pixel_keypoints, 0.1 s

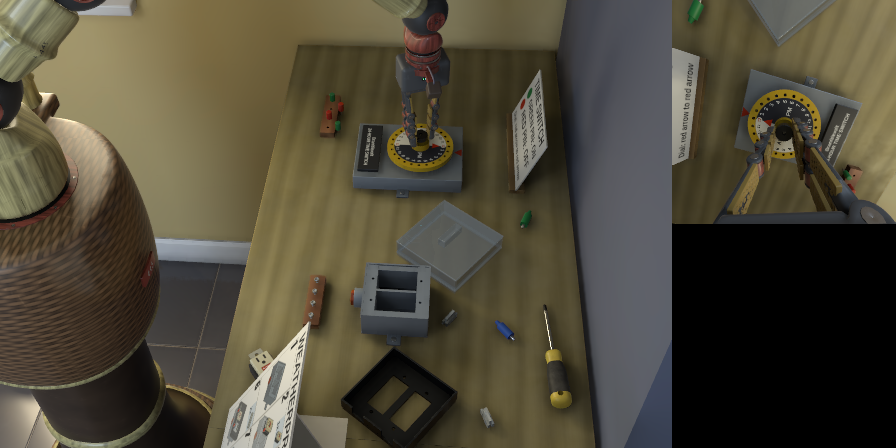R 168 -184 1635, 5 66 75, -97 20 -10, 26. Base. Camera 2055, -5 -67 -74

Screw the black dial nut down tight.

R585288500592362495574357504
